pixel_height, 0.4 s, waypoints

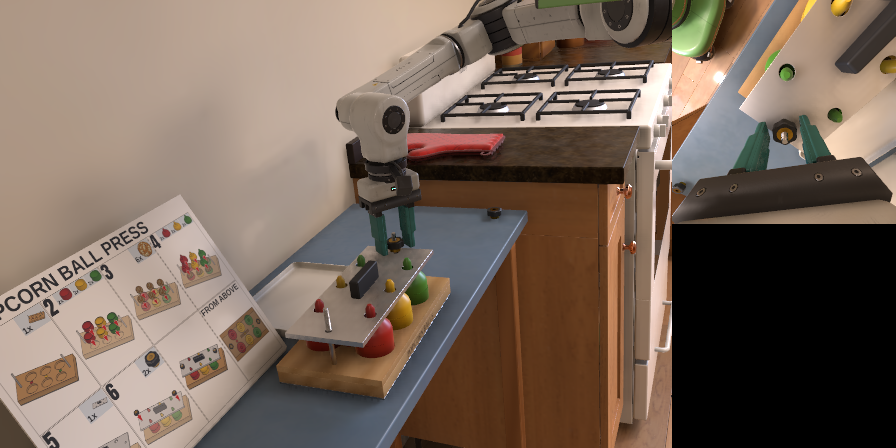R 35 492 1145, 0 100 0, -91 0 -42, 43. Base. Camera 598, -5 36 93, 99 14 0

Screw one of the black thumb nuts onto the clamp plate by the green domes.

R394241106500405500460
